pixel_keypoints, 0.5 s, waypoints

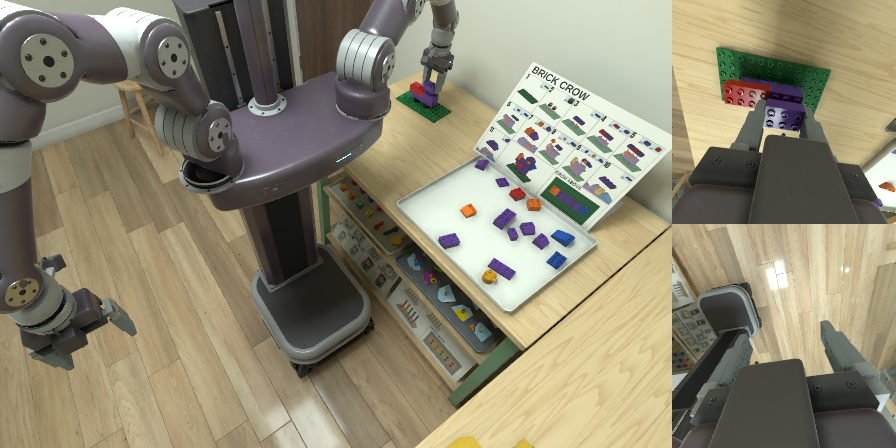R -407 204 642, 2 60 80, -83 45 -32, 94. L 338 -488 1320, 1 60 80, 64 61 -47, 47. Base. Camera 866, -2 -60 -80

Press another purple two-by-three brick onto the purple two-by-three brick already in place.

L601244499600298501588288497 B500500500
